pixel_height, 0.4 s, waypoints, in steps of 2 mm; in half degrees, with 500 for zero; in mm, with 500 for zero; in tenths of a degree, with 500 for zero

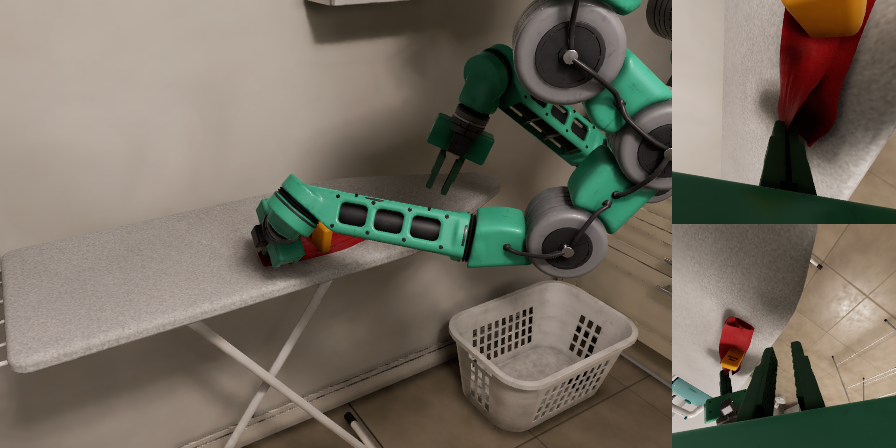R 192 459 997, -34 94 -2, 91 33 -24, 20. L -133 548 926, -32 70 64, 31 71 -63, 2. Base. Camera 1453, 0 47 88, 100 0 0

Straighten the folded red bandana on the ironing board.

R434190497 L266254448501496500498 B500500500
